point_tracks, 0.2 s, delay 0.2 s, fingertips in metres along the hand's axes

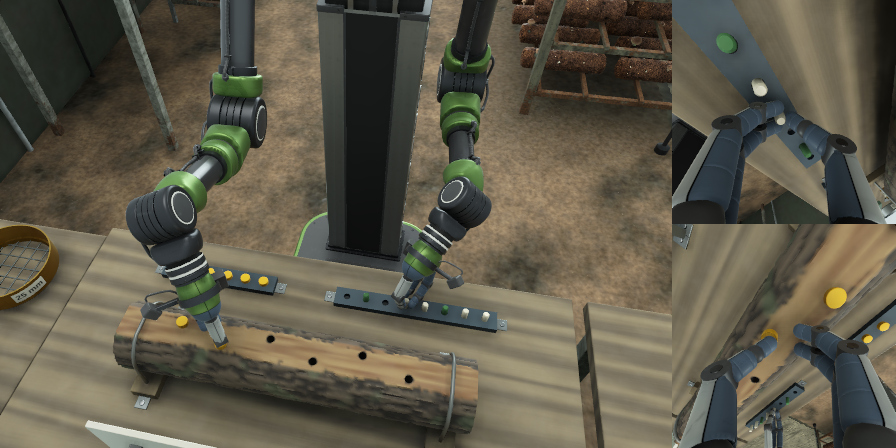R -206 178 874, 3 65 76, -52 -63 57, 18, tips 0 -16 144, 12 19 147, -12 18 146. L 140 154 1041, -21 76 61, -69 32 -64, 1, tips 0 9 145, 12 -9 146, -12 -8 146. Base. Camera 945, -2 -63 -78
0: (196.3, 289.0, 0.783)
1: (217.2, 337.1, 0.863)
2: (208.5, 320.4, 0.884)
3 thumb: (0.000, -0.016, 0.144)
4 index: (0.012, 0.019, 0.147)
5 middle: (-0.012, 0.018, 0.146)
10: (423.2, 256.5, 0.967)
11: (401.3, 301.8, 1.034)
12: (407.5, 297.6, 1.047)
13 thumb: (0.000, 0.009, 0.145)
14 index: (0.012, -0.009, 0.146)
15 middle: (-0.012, -0.008, 0.146)
base: (0.000, 0.000, 0.000)

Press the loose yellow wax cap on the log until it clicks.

0: (198.4, 295.2, 0.795)
1: (219.7, 342.1, 0.876)
2: (208.6, 320.6, 0.902)
3 thumb: (0.000, -0.027, 0.149)
10: (422.3, 257.8, 0.967)
11: (400.6, 303.0, 1.034)
12: (406.6, 298.8, 1.047)
13 thumb: (0.000, 0.006, 0.144)
14 index: (0.012, -0.008, 0.145)
15 middle: (-0.012, -0.006, 0.145)
